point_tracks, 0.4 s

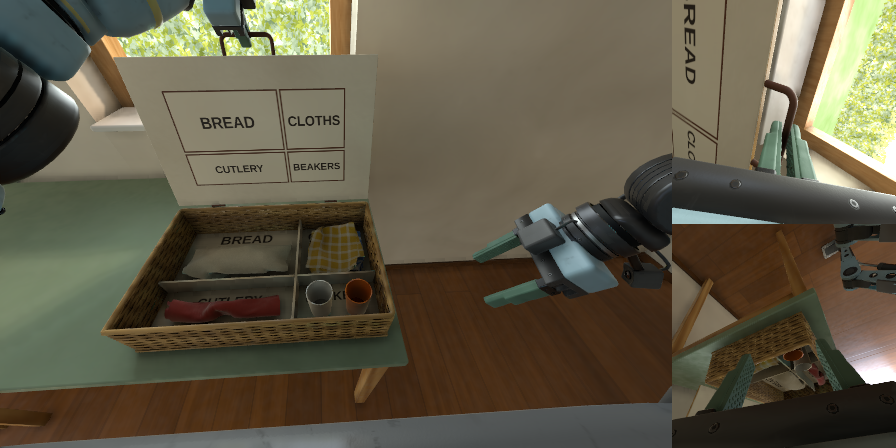R 246 84 361, -47 55 69, -21 70 -69, 72. L -184 -377 450, -6 -5 100, -4 -100 -5, 8. Base. Head -3 46. Camera 532, 0 -70 -71
0: (579.1, 238.0, 0.278)
1: (481.0, 252.8, 0.393)
2: (496.1, 302.1, 0.329)
10: (215.3, -28.7, 0.330)
11: (243.2, 27.9, 0.449)
12: (244.0, 42.3, 0.450)
base: (0.000, 0.000, 0.000)
head: (-0.051, 0.797)

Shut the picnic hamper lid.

0: (578.8, 237.9, 0.278)
1: (480.9, 252.7, 0.393)
2: (496.0, 302.0, 0.330)
10: (213.6, -29.3, 0.324)
11: (242.6, 30.4, 0.443)
12: (243.4, 43.4, 0.444)
head: (-0.050, 0.795)
